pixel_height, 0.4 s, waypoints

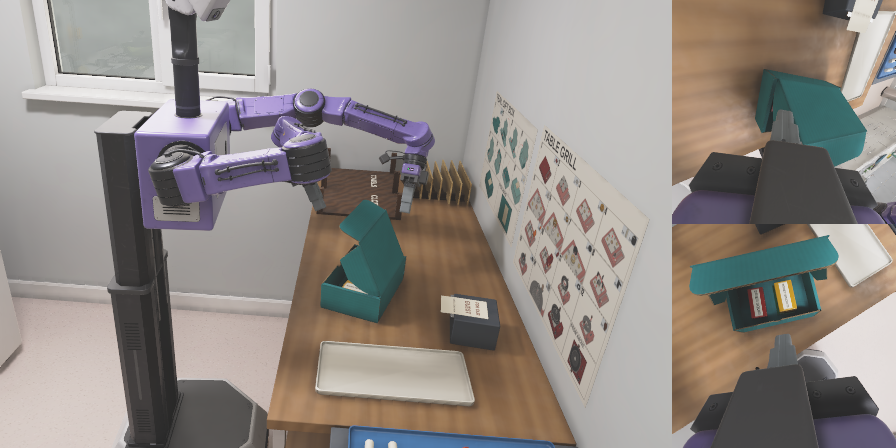R -10 597 1356, 44 84 -30, -43 -9 -90, 0. L 237 628 1434, -14 88 -45, -26 -47 -84, 0. Base. Camera 835, 3 43 90, 100 -6 0

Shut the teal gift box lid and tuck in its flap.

R318204237 L392219221500510499500 B500500500
